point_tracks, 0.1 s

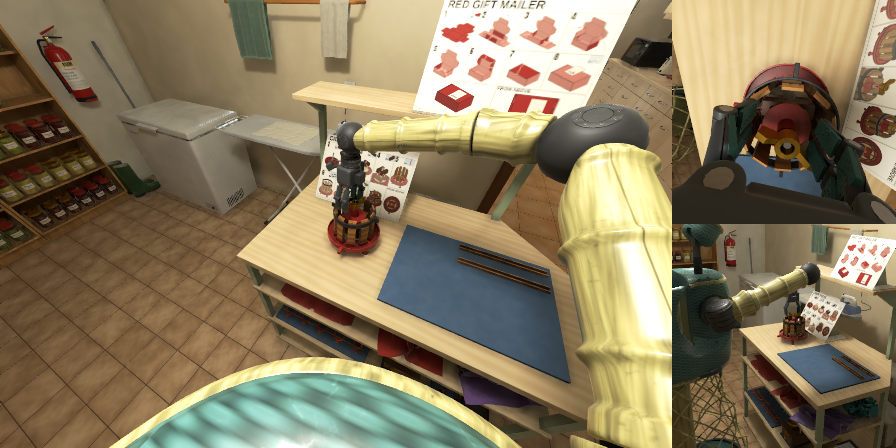R 48 -81 831, 1 73 68, 64 -53 56, 75. Base. Camera 712, 0 -72 -70
0: (349.5, 170.5, 0.749)
1: (340.1, 206.8, 0.805)
2: (356.3, 194.1, 0.858)
base: (0.000, 0.000, 0.000)

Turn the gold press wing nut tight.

0: (362.4, 175.9, 0.725)
1: (353.3, 213.7, 0.778)
2: (366.3, 198.9, 0.836)
